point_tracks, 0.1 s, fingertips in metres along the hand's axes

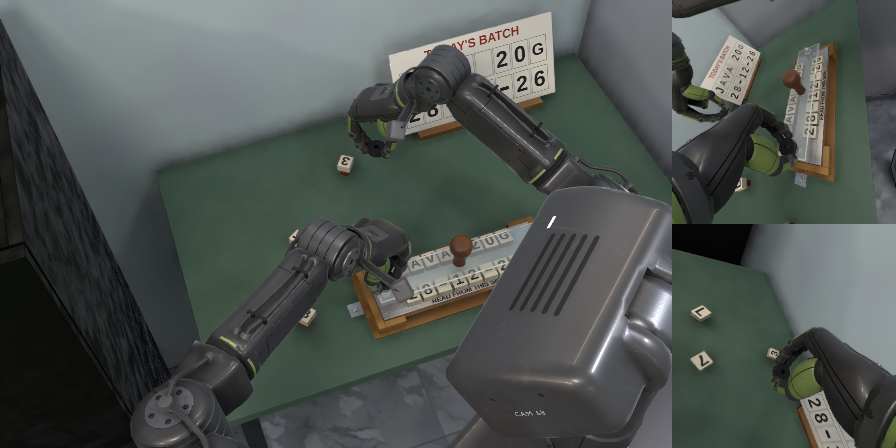R 62 -125 1351, 7 57 82, -86 -38 34, 20, tips 16 27 124, 23 61 125, 6 64 125, -9 40 58, -21 40 53. L 74 79 1247, 4 57 82, -60 67 -43, 22, tips 15 -26 125, 24 -63 125, 7 -63 126, -10 -43 56, -22 -42 50. Base. Camera 1130, -5 -58 -81
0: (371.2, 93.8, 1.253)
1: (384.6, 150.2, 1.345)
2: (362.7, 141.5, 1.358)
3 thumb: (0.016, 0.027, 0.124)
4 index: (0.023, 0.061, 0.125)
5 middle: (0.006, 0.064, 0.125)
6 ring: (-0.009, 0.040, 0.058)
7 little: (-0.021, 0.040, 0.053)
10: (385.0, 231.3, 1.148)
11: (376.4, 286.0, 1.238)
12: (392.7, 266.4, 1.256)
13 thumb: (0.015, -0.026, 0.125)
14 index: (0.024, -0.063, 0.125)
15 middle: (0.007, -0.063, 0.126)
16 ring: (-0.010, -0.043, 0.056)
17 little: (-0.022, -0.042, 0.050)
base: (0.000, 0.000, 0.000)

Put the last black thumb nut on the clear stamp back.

0: (403.8, 107.7, 1.233)
1: (411.9, 161.8, 1.327)
2: (396.8, 157.6, 1.334)
3 thumb: (0.016, 0.037, 0.121)
4 index: (0.023, 0.058, 0.124)
5 middle: (0.006, 0.058, 0.123)
6 ring: (-0.010, 0.041, 0.057)
7 little: (-0.021, 0.041, 0.052)
10: (385.0, 231.2, 1.148)
11: (376.4, 284.9, 1.239)
12: (393.6, 266.6, 1.256)
13 thumb: (0.015, -0.025, 0.125)
14 index: (0.024, -0.064, 0.125)
15 middle: (0.007, -0.064, 0.126)
16 ring: (-0.010, -0.043, 0.055)
17 little: (-0.022, -0.041, 0.051)
